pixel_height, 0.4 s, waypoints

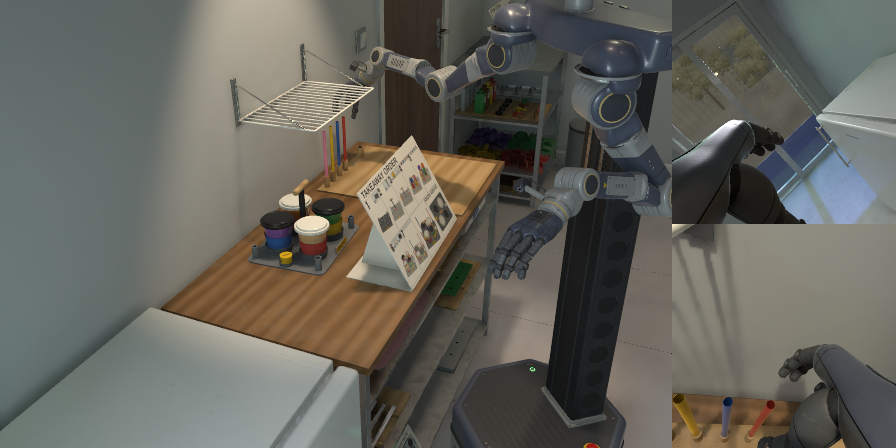R -6 783 2238, -22 95 -21, -69 0 73, 72, tips 15 4 124, 24 89 125, 6 94 125, -10 41 66, -21 39 60. L 303 722 1091, -36 87 -34, 63 50 59, 96, tips 15 12 123, 21 -106 124, 4 -106 125, -13 -107 122, -28 -104 102. Base. Camera 1009, -2 48 88, 100 5 0

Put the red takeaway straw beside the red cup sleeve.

R344114218500500500464t500519500i500483500m500480500r500500499l499500500 L508271287501500500500 B500500500
